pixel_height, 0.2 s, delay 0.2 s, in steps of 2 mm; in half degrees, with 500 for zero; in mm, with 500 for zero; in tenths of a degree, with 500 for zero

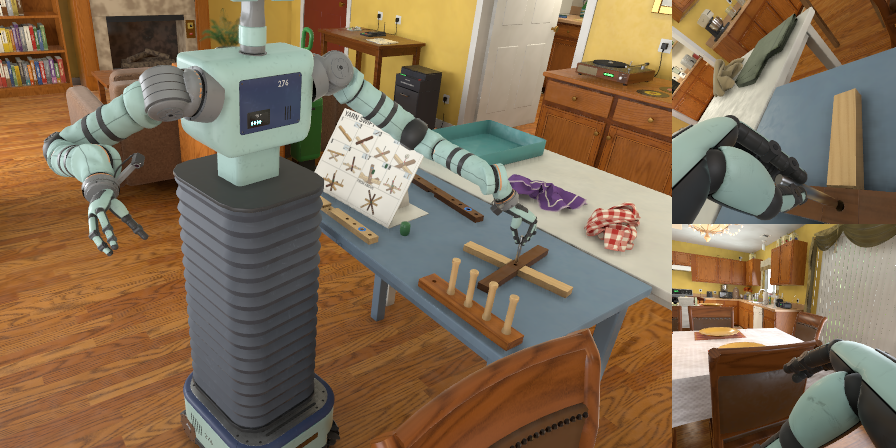R -345 494 840, 66 66 -36, -23 -28 -93, 81, tips 13 -10 103, 18 89 104, 3 90 105. L 546 705 1294, 6 100 1, -100 6 6, 1, tips 12 -31 104, 21 -42 105, 5 -46 105. Base. Camera 1606, 2 47 88, 100 -5 0

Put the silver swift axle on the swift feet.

R127239556500500500500 L519244443500500500499t500494498i499502499m501506498 B500500500
